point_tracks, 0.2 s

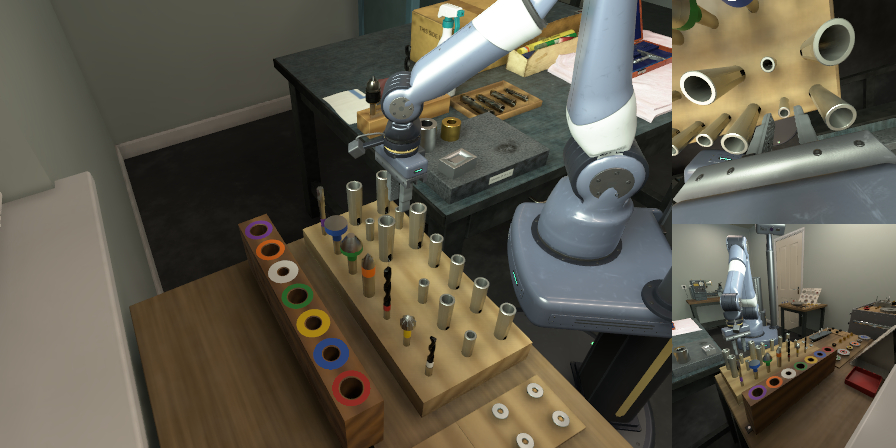R 126 -49 938, 6 74 67, -45 -58 68, 30. Base. Camera 1506, -6 -74 -67
0: (400.0, 148.4, 0.857)
1: (404.7, 205.7, 0.921)
2: (391.1, 192.1, 0.955)
base: (0.000, 0.000, 0.000)

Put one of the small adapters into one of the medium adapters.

0: (401.2, 154.3, 0.868)
1: (405.6, 210.7, 0.931)
2: (391.9, 197.2, 0.965)
